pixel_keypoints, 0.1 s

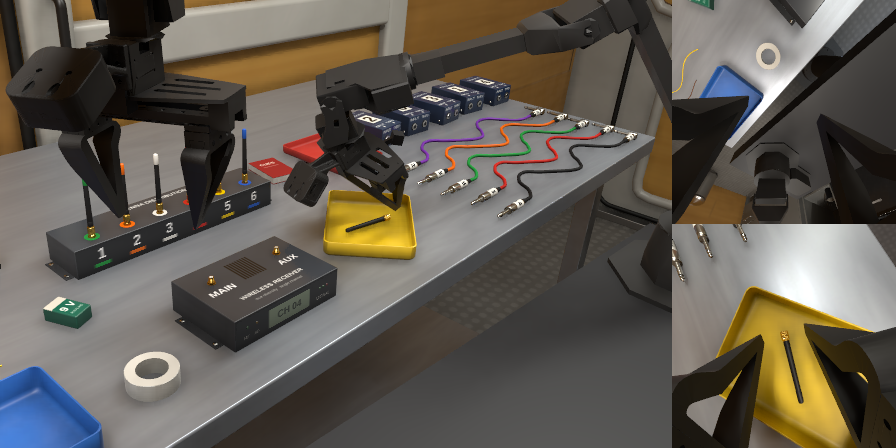R 70 -36 981, 38 62 69, 57 43 -70, 39. L -142 -12 536, -2 89 45, 96 13 -23, 66. Camera 1305, 5 -89 -46

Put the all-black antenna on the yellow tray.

R529332486542420483566441486 L303250499370487500272467500
